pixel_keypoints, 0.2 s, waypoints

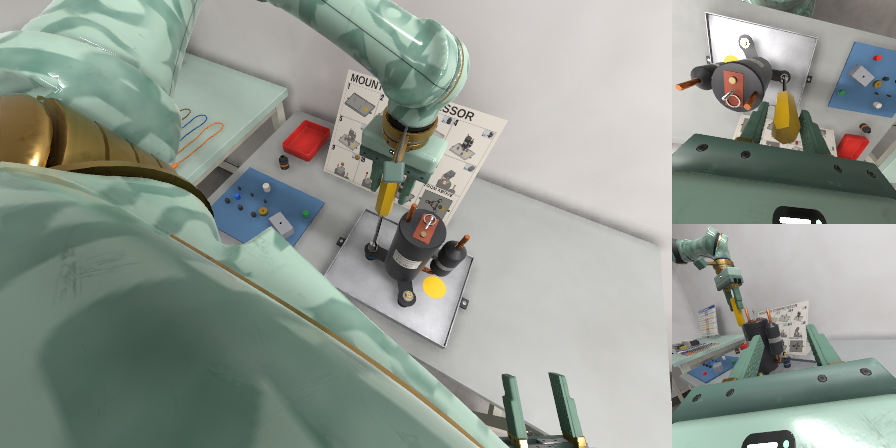R 289 233 385, -3 -96 28, 100 -3 1, 60. L 94 -60 465, 0 52 86, -85 -46 27, 43. Base. Head 44 59. Camera 665, 0 -51 -86

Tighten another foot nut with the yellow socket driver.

R717874500 L567367501537438499567458502 B500500500 E499500
